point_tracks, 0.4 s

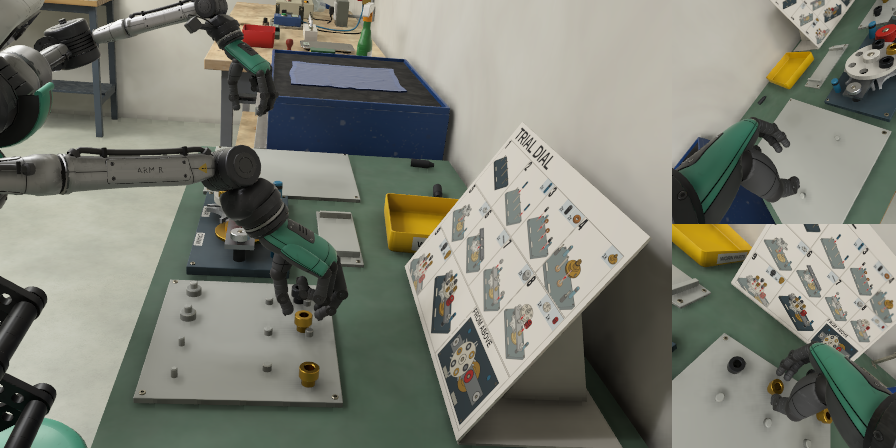R -43 111 910, -9 91 41, 99 6 10, 27, tips 15 26 124, 24 68 126, 7 68 125, -10 40 66, -22 39 59. L -187 -253 1460, -8 91 40, -93 -22 31, 45, tips 15 -16 124, 24 -76 125, 6 -76 125, -10 -41 66, -21 -39 60. Base. Camera 505, 9 -91 -40
0: (310.3, 224.5, 0.860)
1: (285.7, 304.5, 0.908)
2: (320.7, 306.1, 0.912)
3: (0.015, 0.026, 0.124)
4: (0.024, 0.068, 0.126)
5: (0.007, 0.068, 0.125)
6: (-0.010, 0.040, 0.066)
7: (-0.022, 0.039, 0.059)
10: (250.0, 49.3, 1.411)
11: (235.1, 103.3, 1.470)
12: (261.9, 108.3, 1.450)
13: (0.015, -0.016, 0.124)
14: (0.024, -0.076, 0.125)
15: (0.006, -0.076, 0.125)
16: (-0.010, -0.041, 0.066)
17: (-0.021, -0.039, 0.060)
base: (0.000, 0.000, 0.000)

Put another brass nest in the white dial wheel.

0: (309.1, 233.7, 0.865)
1: (293.8, 313.4, 0.913)
2: (311.5, 314.2, 0.915)
3: (0.015, 0.028, 0.124)
4: (0.024, 0.063, 0.126)
5: (0.007, 0.059, 0.125)
10: (250.1, 49.3, 1.411)
11: (235.2, 103.4, 1.470)
12: (262.0, 108.3, 1.450)
14: (0.024, -0.077, 0.125)
15: (0.006, -0.077, 0.125)
